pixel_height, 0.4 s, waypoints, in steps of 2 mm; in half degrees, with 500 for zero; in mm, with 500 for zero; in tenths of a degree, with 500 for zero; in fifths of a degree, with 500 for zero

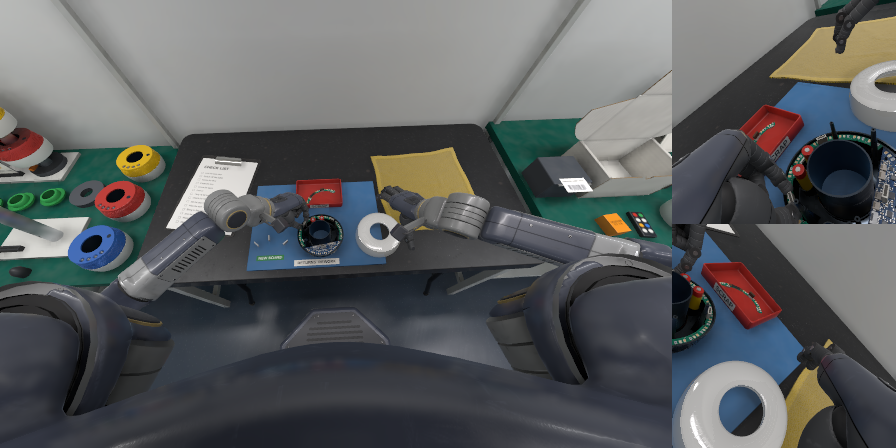R 159 545 293, -1 100 -1, -39 0 92, 96, tips 15 -37 106, 21 130 107, 4 130 108, -13 131 104, -30 123 86. L -97 574 311, 26 96 -8, -49 6 -87, 2, tips 15 -35 124, 16 -60 126, 7 -44 67, -10 -42 59, -21 -41 54. Base. Head -3 62. Camera 1370, 0 88 47, 100 0 0

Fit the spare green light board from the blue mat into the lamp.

R393222413500501501500t500500499m500501499r500500500l499503496 L302222396500500499499t501496499i501504499m500500500r500500500l500499500 B500500500 E500499
